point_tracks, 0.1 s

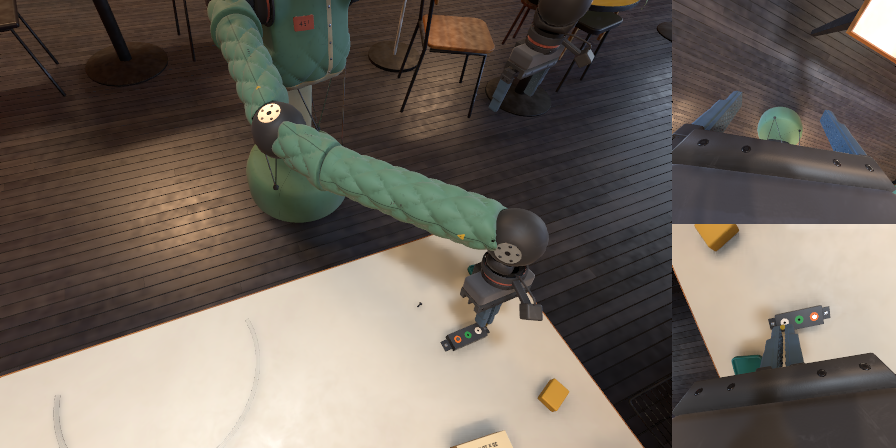R 282 178 682, 5 76 65, -92 28 -26, 6. L 405 -290 822, -6 57 82, -84 41 -35, 110. Camera 706, 6 -57 -82
0: (499.5, 274.8, 0.604)
1: (489.1, 314.5, 0.685)
2: (478.1, 319.3, 0.679)
10: (539.6, 44.8, 0.724)
11: (492.6, 104.6, 0.800)
12: (530.8, 88.0, 0.845)

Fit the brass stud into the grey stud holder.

0: (498.0, 276.9, 0.609)
1: (486.7, 316.6, 0.690)
2: (478.2, 320.3, 0.685)
10: (539.6, 44.7, 0.724)
11: (492.5, 104.5, 0.800)
12: (530.8, 87.9, 0.845)
